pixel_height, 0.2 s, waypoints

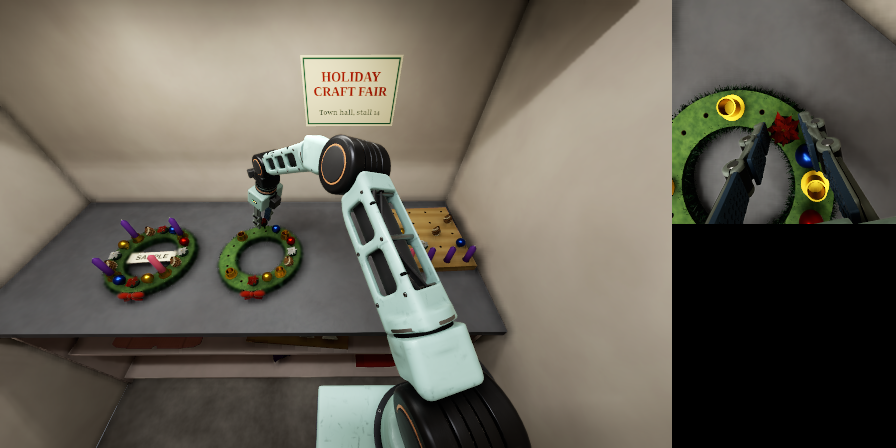R -266 632 638, -29 94 18, 53 0 85, 38. Base. Camera 726, 0 72 70, 100 0 0

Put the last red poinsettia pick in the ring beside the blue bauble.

R263221079500502500493 B500500500
